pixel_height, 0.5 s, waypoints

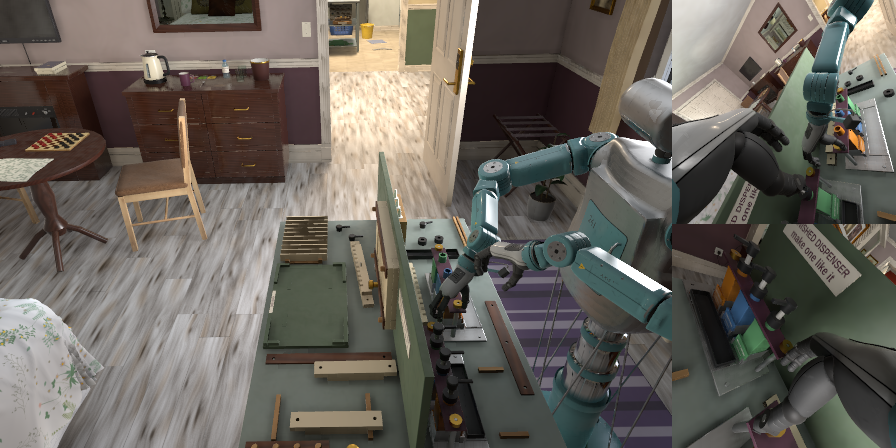R 309 920 971, 1 100 -1, -87 0 -49, 79, tips 16 -5 124, 21 89 126, 4 89 125. L 370 710 865, -14 98 16, 63 21 -75, 49, tips 15 -15 124, 21 -79 125, 4 -79 125. Base. Camera 1050, -1 54 84, 100 2 0

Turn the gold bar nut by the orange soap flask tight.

R443305130501502501487t500513501i500500500m500500500 L493277339500499500499t500500500i500500500m500500500 B500501500
